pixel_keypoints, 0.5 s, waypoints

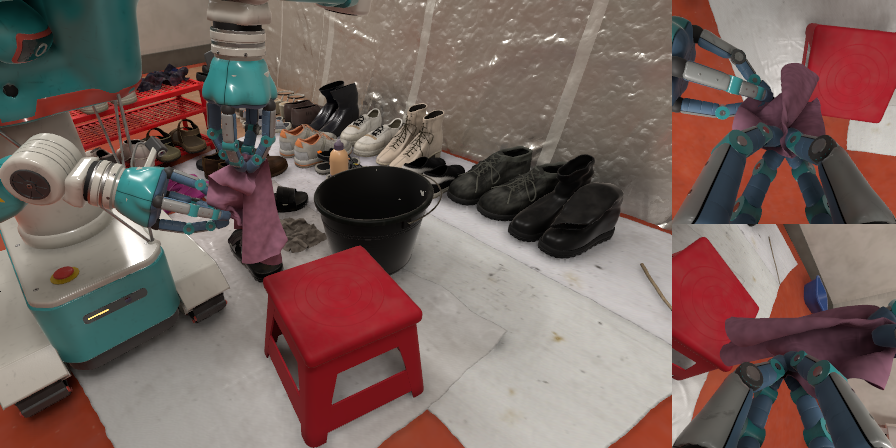R -160 -15 573, 93 24 29, 25 17 -95, 0, tips 0 -4 124, 8 0 126, 0 8 126, -9 0 127. L -119 -81 535, -7 86 50, 21 -47 86, 0, tips 0 7 125, 10 0 124, 0 -7 122, -9 0 125. Camera 740, -2 -83 -56

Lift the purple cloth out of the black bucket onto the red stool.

R312396467400449491400458495t500515491i478500485m500477485r525500485 L461251486452400470449405475t500483490i482500489m500515490r520500487
